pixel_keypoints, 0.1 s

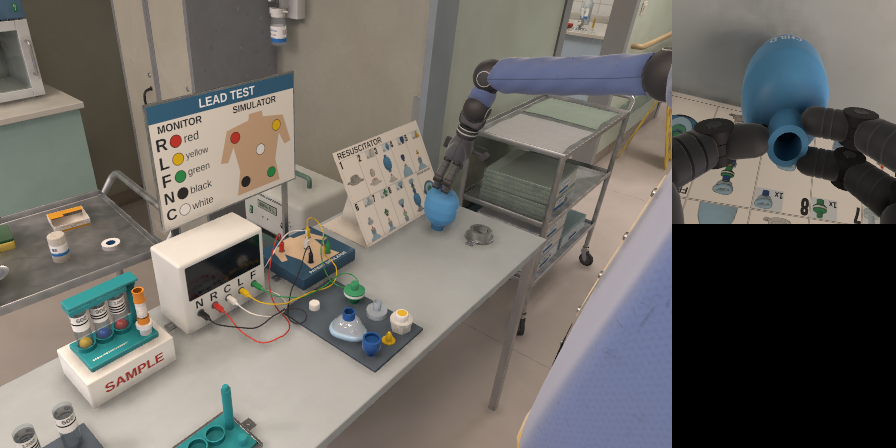R 333 -115 1619, -22 78 58, -50 42 -76, 18, tips 0 -20 157, 15 21 160, -15 19 159. Base. Camera 862, 2 -86 -50

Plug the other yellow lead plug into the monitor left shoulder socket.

R621393499608440496606444503t500515492i500484492m500488495 B500500500
